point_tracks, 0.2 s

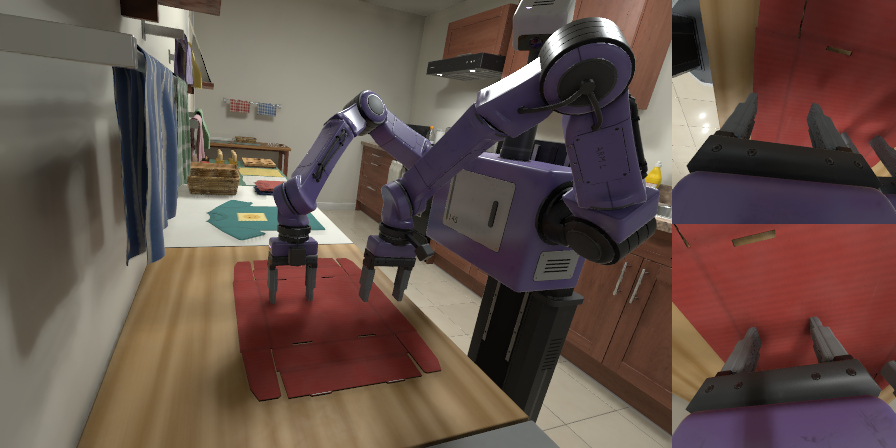R -96 152 747, -6 98 18, 94 0 35, 70. L 96 148 737, -17 95 27, -93 -7 -36, 70. Base. Camera 393, 11 -95 -30
0: (292.6, 239.3, 0.726)
1: (269.3, 295.2, 0.732)
2: (310.4, 292.2, 0.763)
10: (392.5, 239.8, 0.704)
11: (361.1, 292.8, 0.721)
12: (398.7, 292.5, 0.753)
base: (0.000, 0.000, 0.000)

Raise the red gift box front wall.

0: (292.6, 241.2, 0.727)
1: (269.5, 297.1, 0.733)
2: (310.6, 293.9, 0.764)
10: (392.2, 239.8, 0.704)
11: (360.7, 292.8, 0.721)
12: (398.3, 292.5, 0.753)
